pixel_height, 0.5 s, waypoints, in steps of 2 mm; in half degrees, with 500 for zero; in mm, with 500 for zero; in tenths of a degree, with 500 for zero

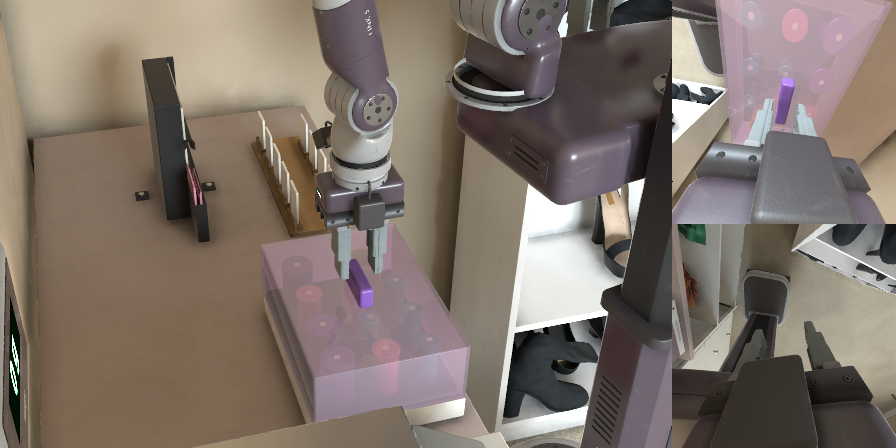R 381 540 1336, 1 100 -1, 69 0 72, 56. L 29 675 925, 0 100 1, -96 0 -29, 32. Base. Camera 1616, 0 56 83, 100 0 0

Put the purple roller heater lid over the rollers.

R588028538500500500500 L359216504500500500562 B500500500
